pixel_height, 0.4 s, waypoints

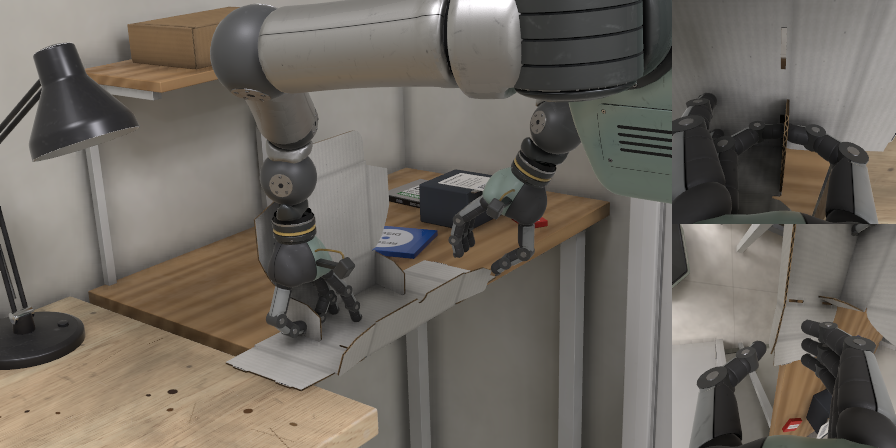R 188 542 1437, -43 87 24, -77 -49 40, 41, tips 0 -30 145, 23 28 146, 0 28 147, -23 28 147. L -78 606 1332, 3 100 4, -69 5 -72, 0, tips 0 10 127, 23 -81 144, 0 -5 130, -23 -81 144. Base. Camera 616, -2 32 95, 100 6 0

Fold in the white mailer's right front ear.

R460255062501489500501t500500500i500501500m500500500r500501500 L306338000498500500500t500486490i500503501m500525480r500503501 B500500500
